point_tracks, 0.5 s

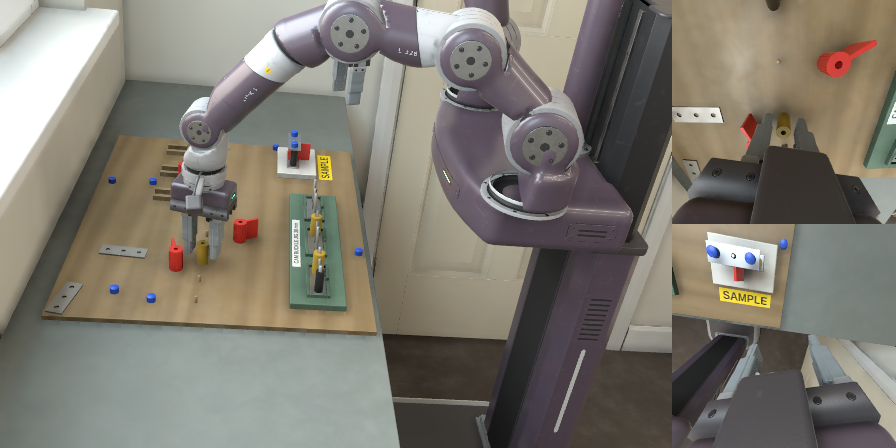R 21 -280 1652, -11 85 51, -38 -51 77, 68. L -220 38 1285, -11 85 52, 97 20 -12, 33. Base. Camera 759, 11 -85 -52
0: (351.6, 35.7, 1.591)
1: (353.3, 98.8, 1.618)
2: (337.2, 83.3, 1.686)
10: (203.2, 182.3, 1.222)
11: (217.2, 249.2, 1.282)
12: (186.7, 242.7, 1.288)
base: (0.000, 0.000, 0.000)

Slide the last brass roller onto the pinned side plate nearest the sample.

0: (351.6, 35.7, 1.591)
1: (353.2, 98.9, 1.618)
2: (337.1, 83.3, 1.686)
10: (203.4, 180.0, 1.221)
11: (207.9, 245.0, 1.282)
12: (196.3, 242.6, 1.284)
